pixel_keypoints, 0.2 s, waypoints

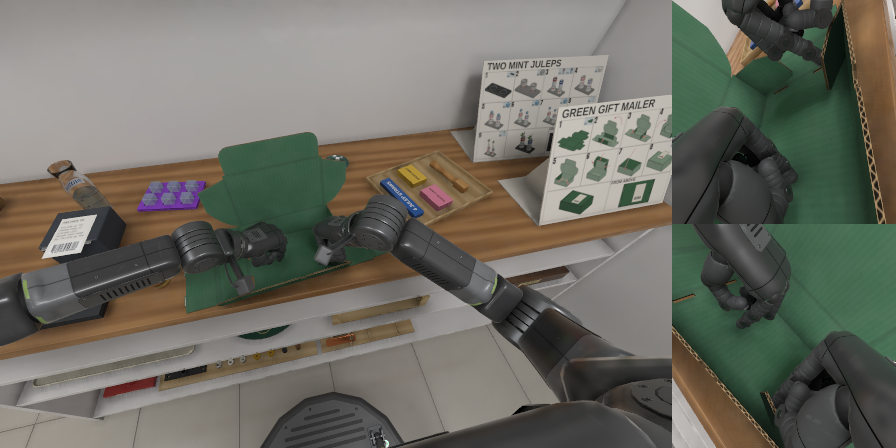R -20 75 628, -8 68 73, -63 -60 49, 0, tips 21 44 80, 17 48 125, 6 44 74, -10 40 66, -22 39 60. L -141 83 670, 5 50 86, -73 61 -31, 0, tips 21 -44 80, 17 -50 125, 6 -44 75, -10 -40 66, -22 -39 60. Base. Head -12 48. Camera 1385, 1 -64 -77

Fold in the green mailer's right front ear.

R503479527498538522493530521t500500500i500499499m500500500r500500500l500500500 L429520512438558509444550509t500501501i500499500m500500500r500500500l500500500 B500500500
